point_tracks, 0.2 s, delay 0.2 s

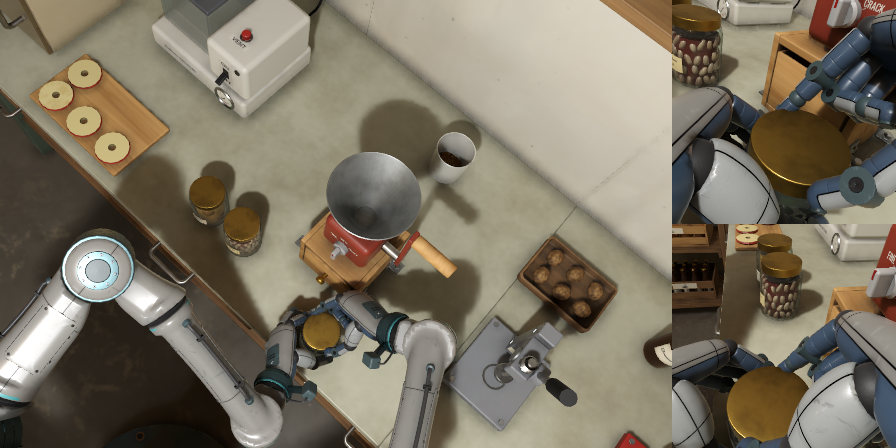R -19 184 1105, -59 48 65, -36 -88 32, 33, tips 21 9 123, 19 83 123, 7 32 70, -8 29 64, -17 31 56. L -28 201 1143, 65 -3 76, 39 87 -29, 63, tips 20 -9 123, 21 -88 123, 3 -86 123, -13 -84 120, -27 -84 106. Camera 1195, 10 -34 -93
0: (367.1, 300.8, 1.027)
1: (329.8, 342.1, 1.097)
2: (319.1, 313.8, 1.113)
3: (0.021, 0.009, 0.123)
4: (0.019, 0.083, 0.123)
5: (0.007, 0.032, 0.070)
6: (-0.008, 0.029, 0.064)
7: (-0.017, 0.031, 0.056)
10: (271.5, 345.5, 1.052)
11: (328.2, 354.9, 1.131)
12: (310.7, 312.7, 1.155)
13: (0.020, -0.009, 0.123)
14: (0.021, -0.088, 0.123)
15: (0.003, -0.086, 0.123)
16: (-0.013, -0.084, 0.120)
17: (-0.027, -0.084, 0.106)

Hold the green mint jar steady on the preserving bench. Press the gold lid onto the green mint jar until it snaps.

0: (366.0, 301.0, 1.037)
1: (327.8, 338.4, 1.109)
2: (320.2, 318.4, 1.121)
3: (0.020, 0.032, 0.119)
4: (0.019, 0.059, 0.121)
6: (-0.008, 0.029, 0.063)
7: (-0.016, 0.031, 0.057)
10: (271.7, 345.6, 1.055)
11: (326.1, 351.0, 1.137)
12: (311.9, 316.5, 1.157)
13: (0.016, -0.053, 0.108)
14: (0.020, -0.067, 0.123)
15: (0.004, -0.070, 0.120)
16: (-0.012, -0.078, 0.120)
